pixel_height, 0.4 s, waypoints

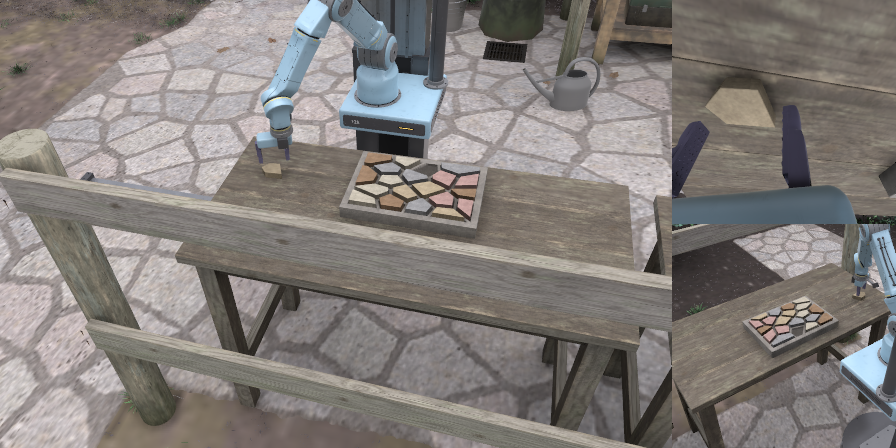R -224 1125 1497, 1 100 1, 99 -1 11, 72. Base. Camera 1184, -4 69 72, 100 6 0

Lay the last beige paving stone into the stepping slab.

R279157049500494501500 B500500500
